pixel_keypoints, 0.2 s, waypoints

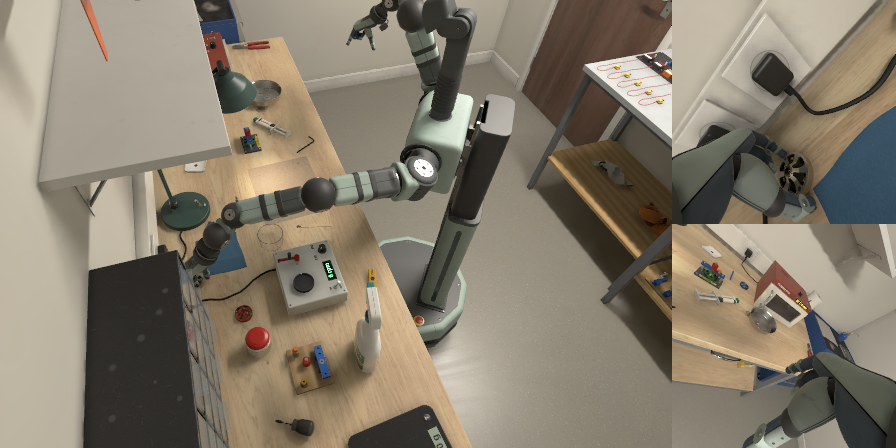R 92 -668 1645, -2 62 79, -95 -26 18, 61, tips 13 -11 103, 13 89 104, 5 37 62, -9 34 55. L -405 165 1263, -1 62 79, 89 -35 29, 37, tips 13 -4 105, 13 -72 105, 5 -37 62, -9 -34 56. Base. Camera 1115, 2 -62 -79

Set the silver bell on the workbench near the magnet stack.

R525185500533236501514230499t500500500i500500500m500500500r500500500 L348549500367579499350588501t500496500i500506500m500500499r500500500 B500500500
